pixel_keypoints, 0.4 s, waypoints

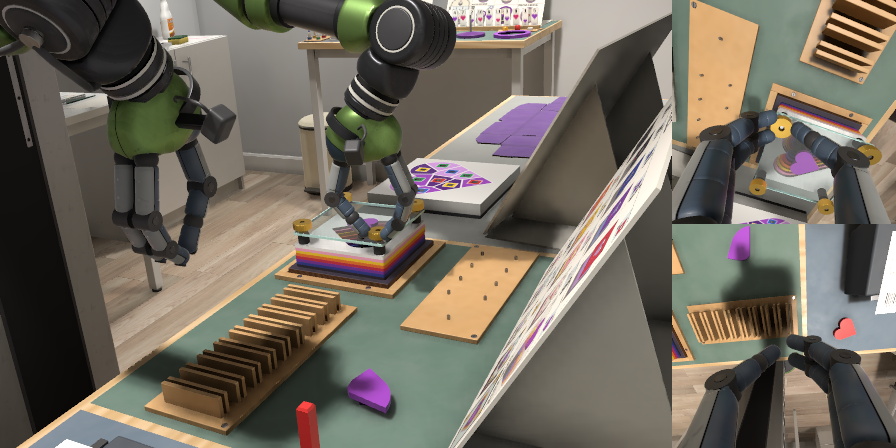R -141 17 668, 9 93 36, -49 35 -80, 7, tips 0 -13 145, 12 11 146, -12 11 146. L 48 3 917, 14 93 33, -95 4 30, 15, tips 0 16 144, 12 -16 145, -12 -16 146. Base. Camera 414, -8 -93 -36

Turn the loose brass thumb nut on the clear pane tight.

R318329500353516503330536498t500500500i500499500m500499500 L530357503537496507541503498t500488495i500511496m500510497 B500500500
